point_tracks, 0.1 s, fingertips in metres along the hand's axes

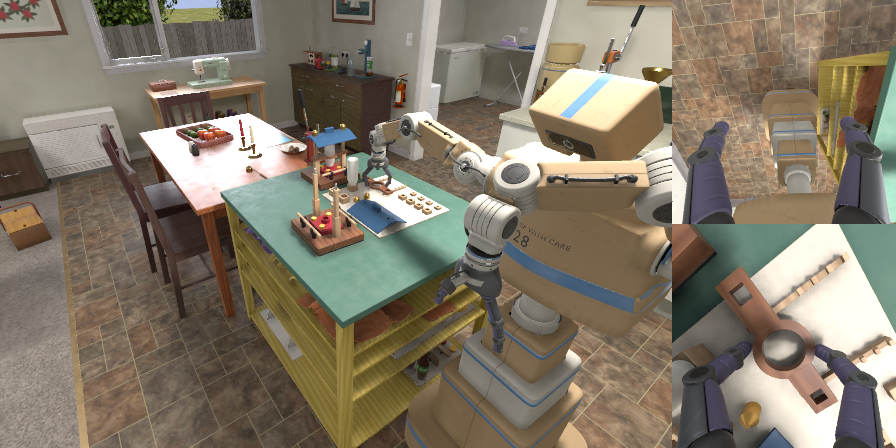R 187 -183 1669, 4 74 67, 99 4 -10, 73, tips 0 -47 146, 0 43 147. L 259 191 724, 2 85 53, -53 -44 72, 126, tips 0 75 146, 0 -74 147. Base. Camera 768, -2 -85 -53
0: (377.1, 160.5, 1.588)
1: (365.8, 182.7, 1.673)
2: (386.3, 183.3, 1.664)
3 thumb: (0.000, -0.047, 0.146)
4 index: (0.000, 0.043, 0.147)
10: (477.4, 272.5, 0.661)
11: (438.8, 297.6, 0.777)
12: (497.3, 344.6, 0.672)
13 thumb: (0.000, 0.075, 0.146)
14 index: (0.000, -0.074, 0.147)
base: (0.000, 0.000, 0.000)

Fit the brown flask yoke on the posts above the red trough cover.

0: (377.1, 160.4, 1.589)
1: (367.0, 182.7, 1.673)
2: (385.2, 183.2, 1.665)
3 thumb: (0.000, -0.042, 0.146)
4 index: (0.000, 0.037, 0.147)
10: (477.3, 272.5, 0.661)
11: (438.8, 297.7, 0.777)
12: (497.3, 344.6, 0.672)
